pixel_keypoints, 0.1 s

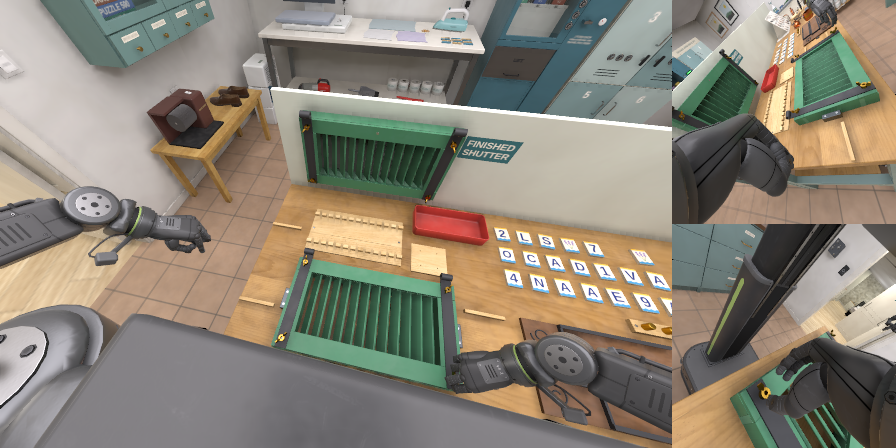R 275 337 484, 0 58 82, -98 15 -11, 27, tips 13 20 105, 20 59 105, 6 59 105, -9 34 56, -18 33 50. L -329 62 540, 0 57 82, -95 25 -18, 0, tips 21 -39 69, 14 -43 105, 5 -37 64, -9 -34 59, -19 -32 53. Base. Camera 689, 0 -58 -82

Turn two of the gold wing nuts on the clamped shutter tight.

R657730500634728499616734501t500500500i500501500m500500500r500500499l500500500 L334493500t499502499i500503499m500500499r500500497l500500498 B500500500
